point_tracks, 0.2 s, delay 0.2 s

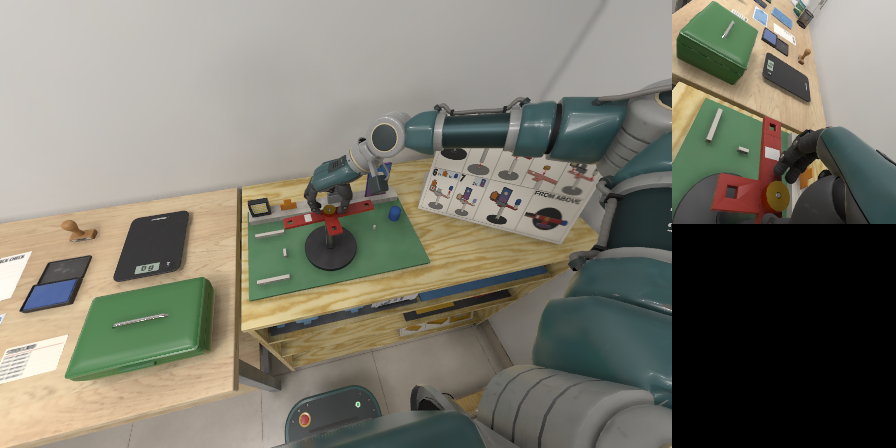R -16 -38 584, -3 59 80, -100 -9 3, 38, tips 15 20 124, 24 73 125, 6 73 125, -10 40 66, -22 40 59. Base. Head -13 53. Camera 634, 0 -60 -80
0: (328.8, 167.2, 0.487)
1: (340.5, 207.9, 0.583)
2: (316.0, 205.8, 0.584)
3: (0.015, 0.020, 0.124)
4: (0.024, 0.073, 0.125)
5: (0.006, 0.073, 0.125)
6: (-0.010, 0.040, 0.066)
7: (-0.022, 0.040, 0.059)
base: (0.000, 0.000, 0.000)
head: (-0.226, 0.926)

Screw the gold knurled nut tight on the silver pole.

0: (327.9, 166.4, 0.489)
1: (337.4, 201.3, 0.596)
2: (318.0, 212.9, 0.572)
3: (0.016, 0.020, 0.124)
7: (-0.021, 0.040, 0.059)
head: (-0.225, 0.926)
